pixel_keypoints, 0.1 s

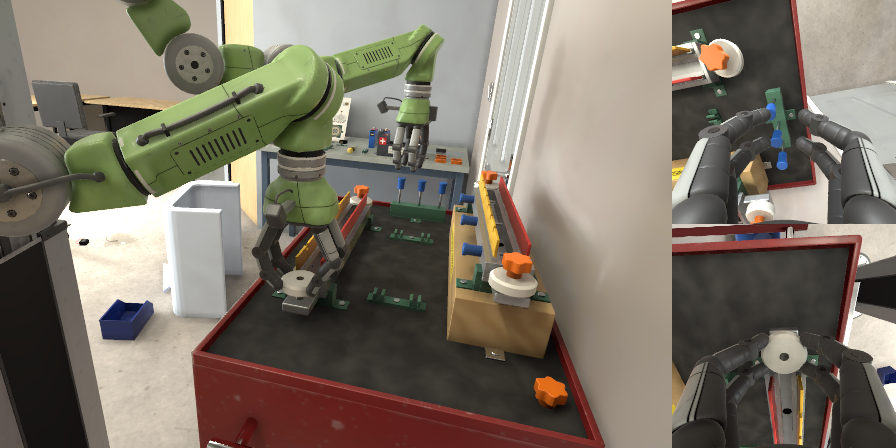R -50 75 585, -4 92 39, -96 -14 23, 32, tips 19 -23 145, 18 25 145, -18 25 145, -18 -26 145. L 174 -144 1000, -5 93 36, 45 -30 84, 30, tips 19 23 146, 18 -23 146, -18 -23 146, -18 23 147. Base. Camera 1315, 5 -93 -37

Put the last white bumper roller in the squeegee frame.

R465466506476589509451582503t499529486i502457477m502457477r500543477 L578331500575406497569411503t500500500i500500500m500500500r500500500 B500500500
